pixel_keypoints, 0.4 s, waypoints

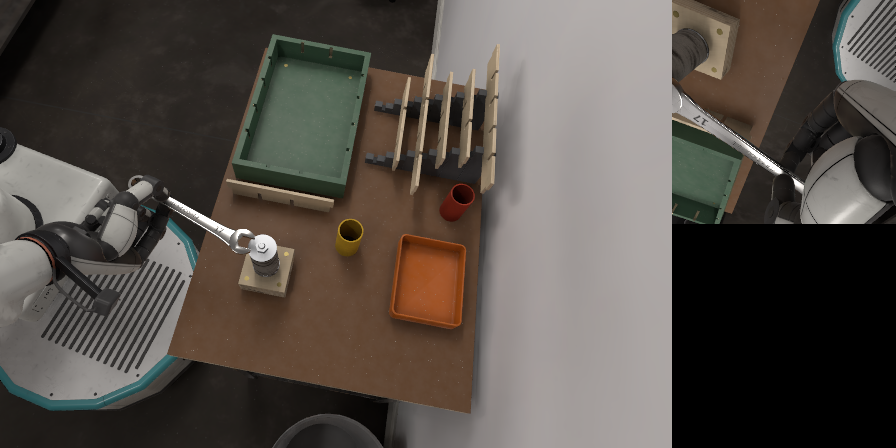R -259 -51 676, 42 -75 52, -18 49 85, 0, tips 25 55 153, 27 75 156, 9 63 89, -15 60 80, -31 59 72. Camera 772, 7 -39 -92

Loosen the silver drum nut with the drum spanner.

R286546535335452532336463531t503521487i505477485m500500501r500500500l501500500
